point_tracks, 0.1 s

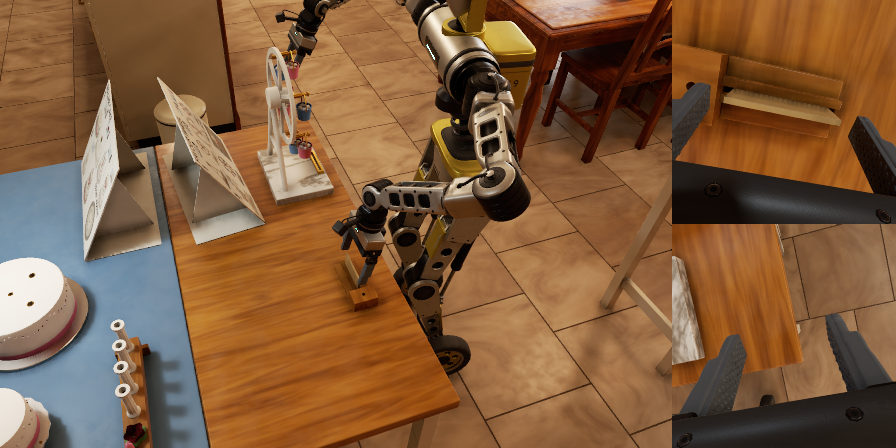R -145 -493 1742, -42 74 52, -32 -66 68, 62. L 44 92 1338, -25 75 62, -33 -67 67, 106. Base. Camera 1069, 1 -71 -70
0: (303.7, 30.6, 1.679)
1: (292.2, 72.2, 1.714)
2: (285.2, 59.9, 1.769)
10: (367.1, 224.1, 1.264)
11: (344.2, 243.0, 1.381)
12: (362.6, 280.4, 1.296)
base: (0.000, 0.000, 0.000)

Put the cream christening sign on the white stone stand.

0: (303.7, 30.6, 1.679)
1: (292.3, 72.1, 1.714)
2: (285.3, 59.8, 1.769)
10: (365.5, 228.3, 1.271)
11: (342.7, 246.8, 1.388)
12: (361.0, 284.2, 1.303)
